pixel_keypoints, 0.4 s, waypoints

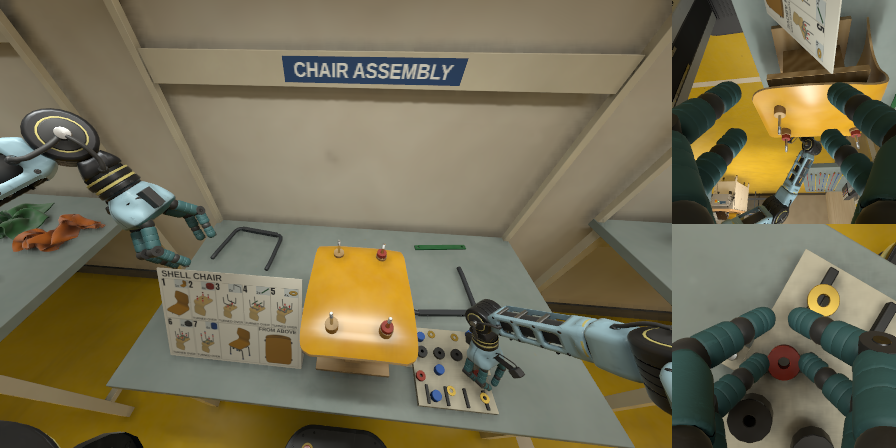R 421 438 634, 20 93 31, -91 29 -30, 7, tips 19 -13 130, 19 10 129, -19 18 131, -19 -18 131. L -276 43 428, 44 72 54, 24 -67 70, 55, tips 19 36 131, 19 -35 131, -19 -35 131, -19 36 131. Base. Camera 1498, 0 -72 -70

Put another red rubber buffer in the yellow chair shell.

R648680493652723496643734491t500496501i500506502m500497500r500504500 L297459500369510504340557495t500500500i500500500m500500500r500500500 B500500500
